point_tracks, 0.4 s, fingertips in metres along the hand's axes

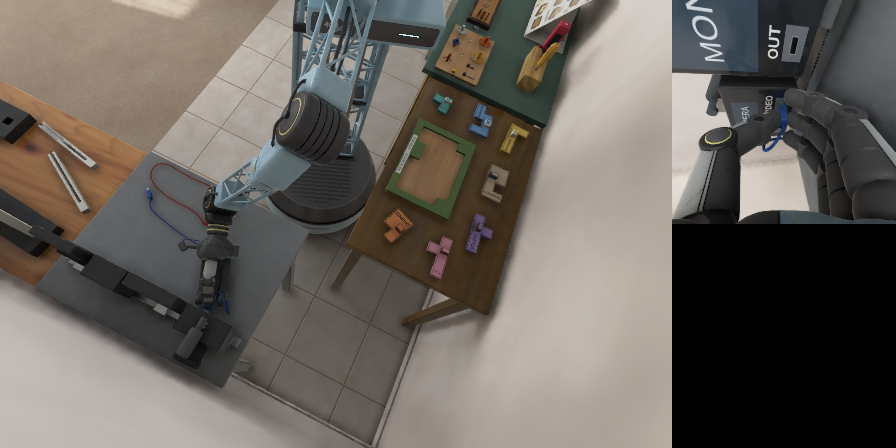R -353 206 1017, -7 98 -18, -15 17 97, 4, tips 0 -15 174, 30 9 177, 0 12 177, -30 10 178. Base. Camera 1113, 13 -37 -92
0: (214.1, 254.0, 1.038)
1: (207.9, 296.9, 1.005)
2: (209.5, 296.7, 1.028)
3 thumb: (0.000, -0.015, 0.174)
4 index: (0.030, 0.009, 0.177)
5 middle: (0.000, 0.012, 0.177)
6 ring: (-0.030, 0.010, 0.178)
base: (0.000, 0.000, 0.000)

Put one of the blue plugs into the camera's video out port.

0: (213.6, 258.4, 1.034)
1: (205.6, 301.5, 1.003)
2: (207.1, 301.2, 1.022)
3 thumb: (0.000, 0.008, 0.163)
5 middle: (0.000, -0.025, 0.155)
